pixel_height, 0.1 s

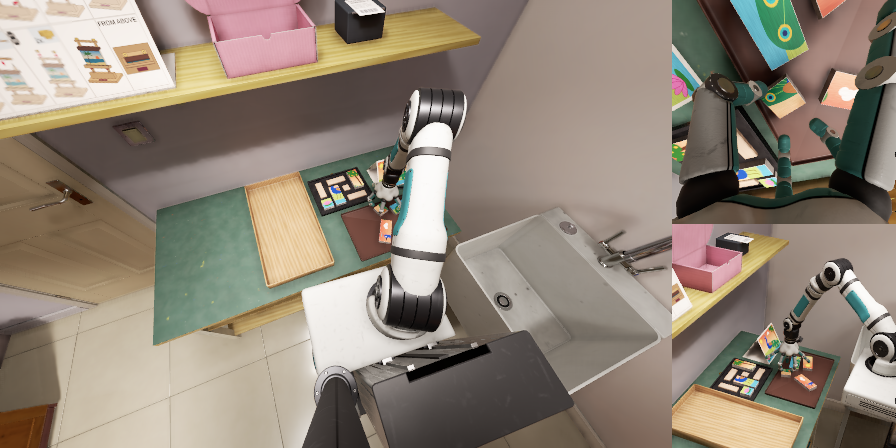R 220 873 613, 0 100 0, -79 0 -61, 71, tips 0 -44 146, 113 -37 129, 26 35 146, -25 35 147, -111 -36 131. Base. Camera 938, 0 87 50, 100 0 0

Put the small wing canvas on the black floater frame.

R381205047500500500499i500500501m500500500r500499500l499500499 B500500500
